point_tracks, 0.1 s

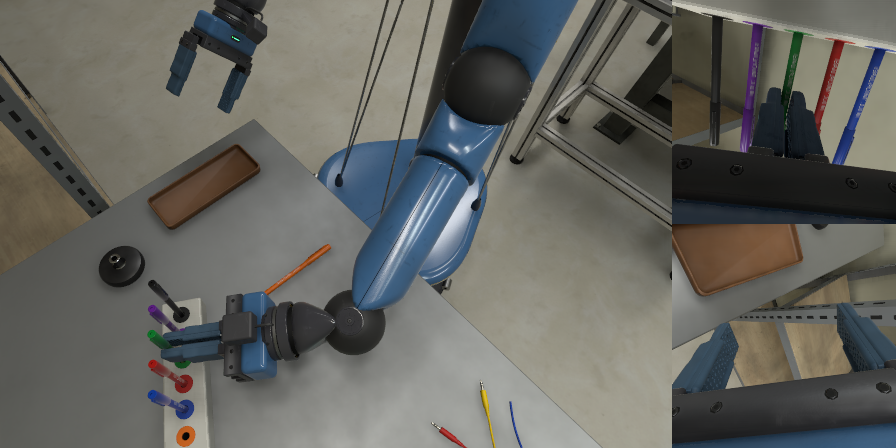R -226 -216 749, -45 86 25, -57 -6 -82, 94. L -198 152 551, -98 16 11, 9 86 -49, 9. Camera 651, 0 -50 -87
0: (228.7, 25.7, 0.719)
1: (226.8, 104.2, 0.796)
2: (171.4, 84.1, 0.702)
10: (268.5, 332.8, 0.537)
11: (174.0, 357.7, 0.544)
12: (176.1, 334.4, 0.558)

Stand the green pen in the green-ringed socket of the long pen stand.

0: (228.6, 25.6, 0.719)
1: (226.8, 104.2, 0.795)
2: (171.3, 84.0, 0.702)
10: (268.7, 333.7, 0.540)
11: (174.8, 357.4, 0.547)
12: (176.7, 336.2, 0.560)
